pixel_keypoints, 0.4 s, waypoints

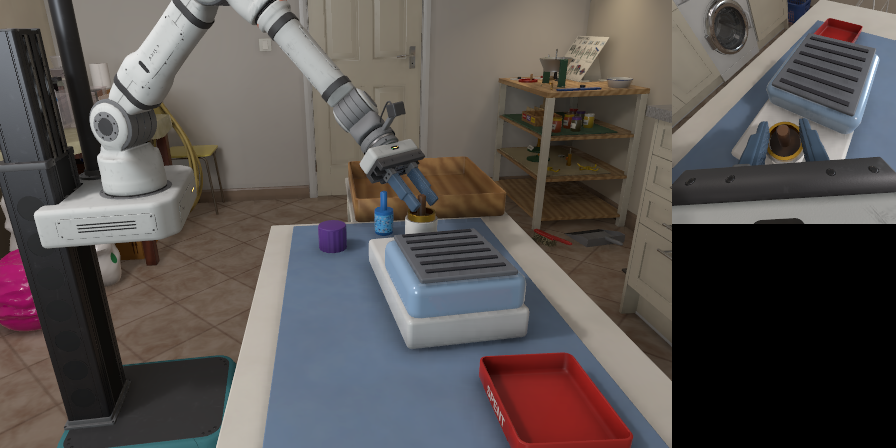R 154 -42 909, 52 78 -34, -78 26 -58, 36. Base. Camera 444, -4 -93 -37

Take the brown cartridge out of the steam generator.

R548389500588461489581465512
